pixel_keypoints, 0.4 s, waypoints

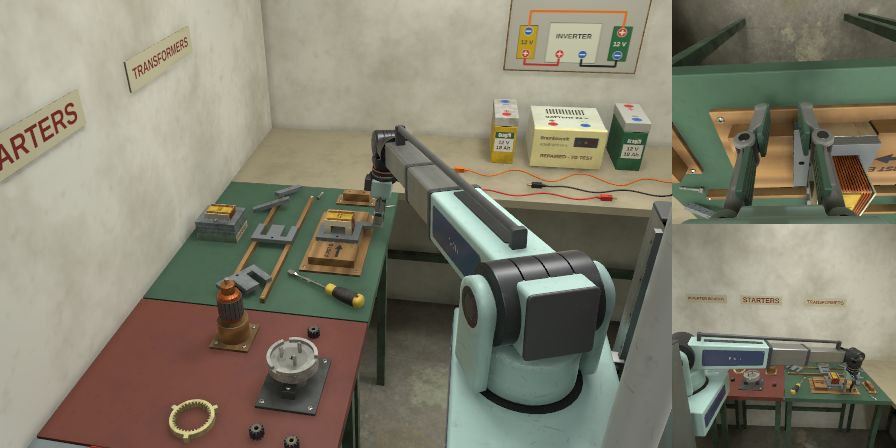R 118 -13 1647, -5 85 53, -20 51 -84, 27. Base. Camera 890, -3 -86 -51

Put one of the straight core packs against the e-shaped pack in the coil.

R536433504533484503530497504 B500500500
